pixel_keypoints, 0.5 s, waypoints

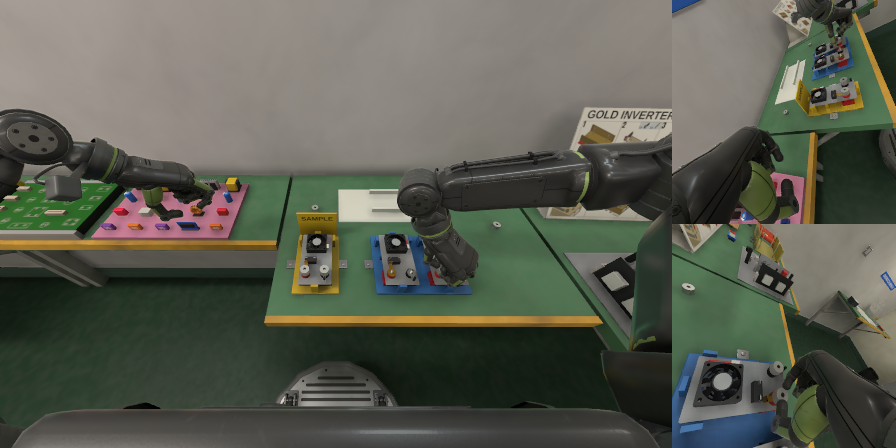R 235 105 495, 0 64 77, 85 40 -34, 7, tips 17 31 107, 18 61 109, 6 44 74, -10 41 66, -22 39 59. L -303 -24 473, 0 64 76, -82 44 -37, 15, tips 17 -26 106, 17 -68 108, 6 -44 74, -10 -40 66, -21 -39 60. Base. Head 0 50. Camera 496, 0 -64 -77

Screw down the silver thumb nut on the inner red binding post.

R627521504602562507604575500t501503498i501494496m500500495r500500495l501500496 L322410501347488498367476503t500500500i500500500m500500500r500500500l501500500 B500500500
